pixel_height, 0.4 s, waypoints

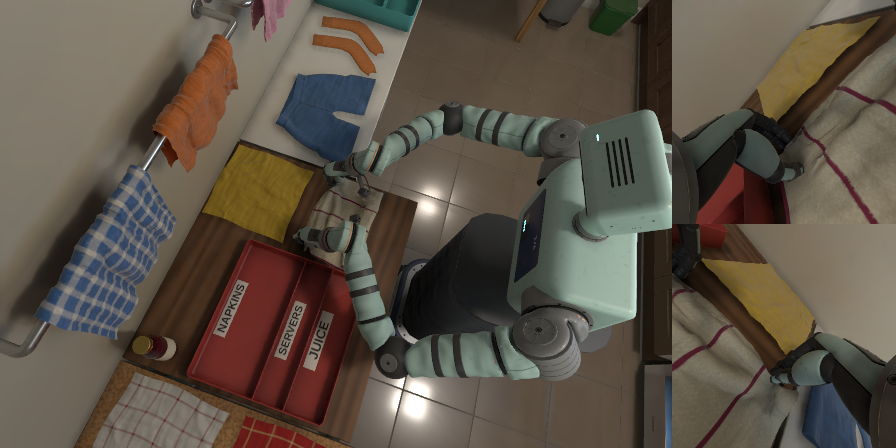R 71 986 527, 0 100 0, -95 0 31, 0, tips 14 37 105, 19 42 106, 3 39 106. L 7 1010 348, -4 100 2, 95 5 -32, 30, tips 12 -18 104, 18 -61 105, 3 -60 105. Base. Camera 1024, 8 92 37, 100 -8 0

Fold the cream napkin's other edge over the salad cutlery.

R332182037t505540475i494473482m502486491 L308242009500500500499t499501500i500500500m500499500 B500500500
